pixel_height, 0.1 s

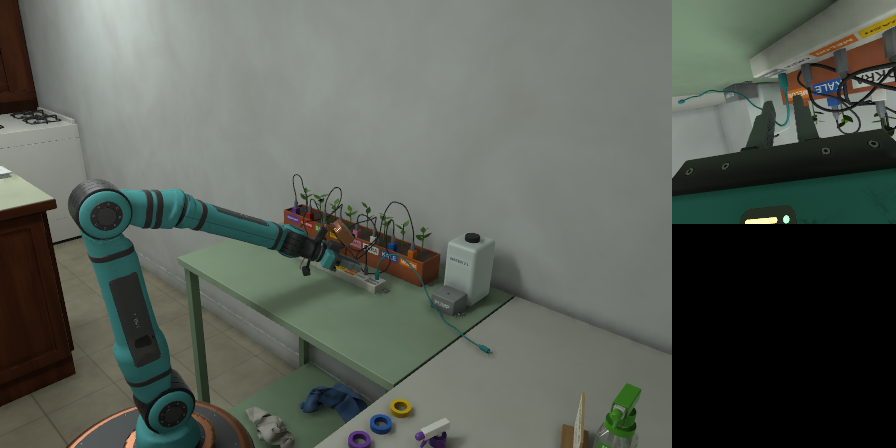R 72 732 1479, 88 44 17, -19 0 98, 24. Base. Camera 816, 0 37 93, 100 -1 0

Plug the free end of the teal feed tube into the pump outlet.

R356257112500499501500 B500500500
